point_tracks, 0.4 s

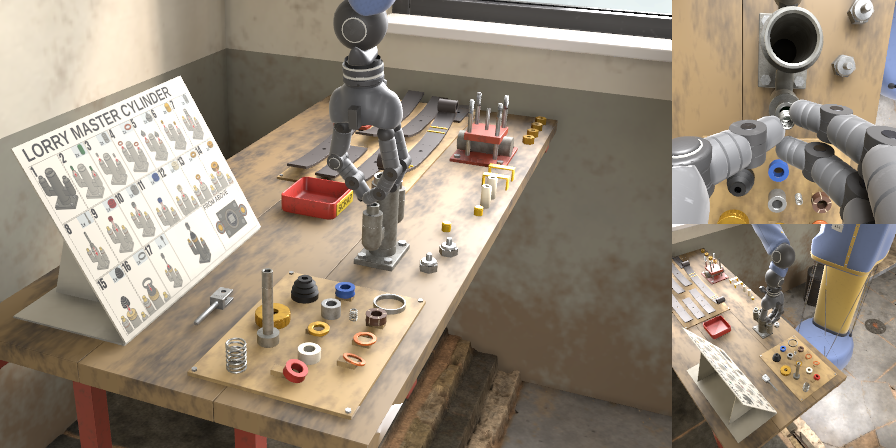R 52 -54 1303, 7 87 50, 92 14 -37, 0, tips 0 -11 176, 15 13 178, -15 5 176. Base. Camera 629, 2 -91 -41
0: (364.7, 116.7, 1.243)
1: (362.6, 187.5, 1.306)
2: (374.6, 189.1, 1.299)
3: (0.000, -0.011, 0.176)
4: (0.015, 0.013, 0.178)
5: (-0.015, 0.005, 0.176)
base: (0.000, 0.000, 0.000)

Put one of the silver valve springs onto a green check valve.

0: (365.5, 119.9, 1.246)
1: (363.3, 190.4, 1.309)
2: (375.3, 192.0, 1.302)
3: (0.000, -0.005, 0.173)
4: (0.015, 0.003, 0.174)
5: (-0.015, 0.003, 0.175)
